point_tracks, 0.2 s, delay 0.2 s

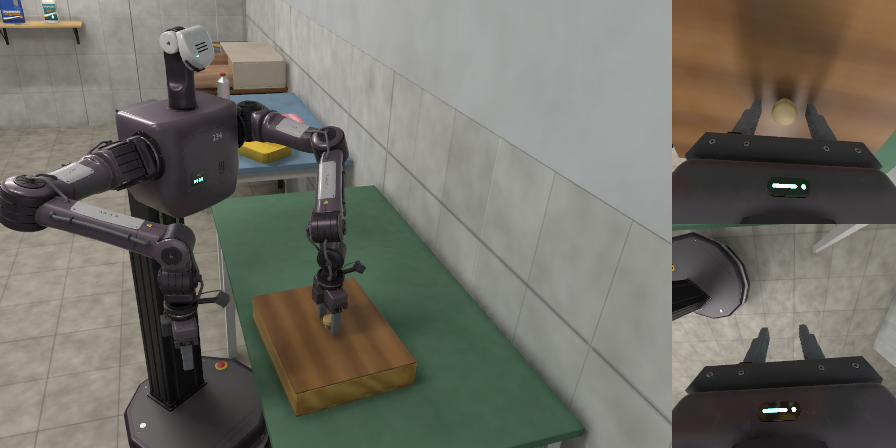R -331 293 1240, -5 88 48, 34 46 -82, 43. L -20 257 1475, -5 87 48, 45 45 -77, 64. Base. Camera 1027, 5 -88 -48
0: (181.2, 311.9, 1.182)
1: (184.1, 346.1, 1.265)
2: (187.6, 364.8, 1.214)
10: (329.5, 283.0, 1.417)
11: (334.6, 330.0, 1.442)
12: (320.8, 311.4, 1.507)
base: (0.000, 0.000, 0.000)

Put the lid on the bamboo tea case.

0: (181.3, 311.9, 1.182)
1: (184.2, 346.1, 1.265)
2: (187.8, 364.8, 1.214)
10: (329.1, 270.5, 1.401)
11: (335.0, 319.0, 1.423)
12: (319.7, 299.0, 1.494)
